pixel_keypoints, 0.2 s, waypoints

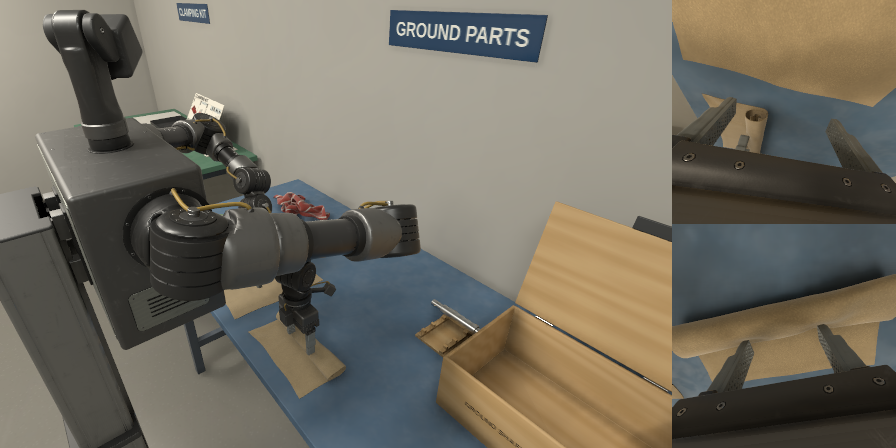R -90 292 1040, 2 87 50, 61 39 -69, 79. L -174 152 1202, 27 95 15, 79 -31 53, 110. Base. Camera 803, -1 -87 -49

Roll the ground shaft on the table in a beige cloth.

R461614498 L428518500 B500500500
